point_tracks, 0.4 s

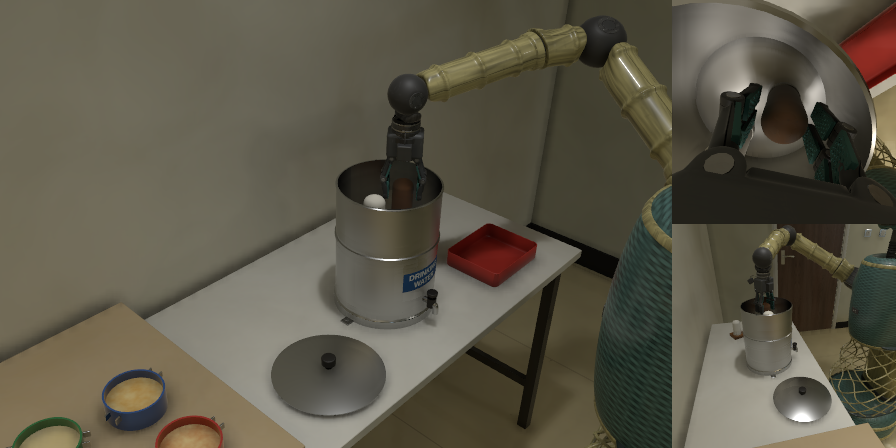R 154 -82 1679, 0 85 53, 99 7 -11, 62. Camera 1093, 1 -85 -52
0: (404.3, 140.3, 1.616)
1: (384.0, 186.4, 1.683)
2: (419.7, 188.6, 1.674)

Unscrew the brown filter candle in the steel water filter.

0: (404.3, 140.3, 1.615)
1: (391.3, 180.5, 1.708)
2: (412.8, 195.0, 1.649)
